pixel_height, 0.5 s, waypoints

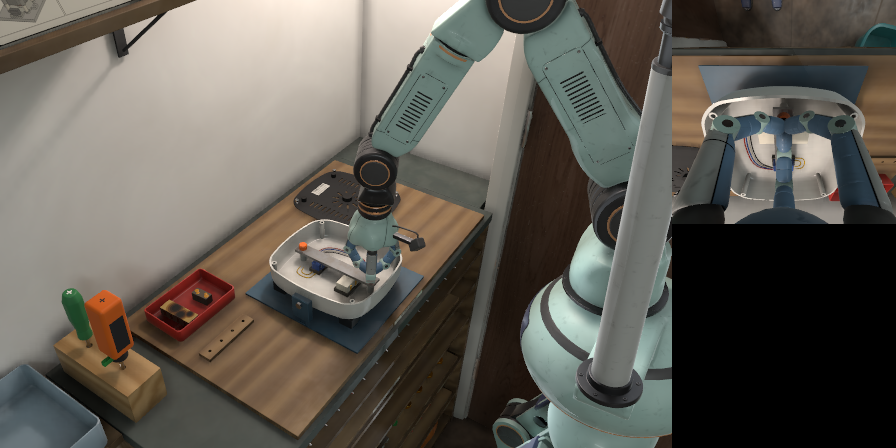R 65 800 878, -1 100 0, -91 -1 -42, 0, tips 0 -7 134, 7 4 134, -7 4 134. Base. Camera 892, 0 61 79, 100 0 0

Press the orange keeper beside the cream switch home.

R370281069501501499505t500517486i479488479m521488479 B500500500
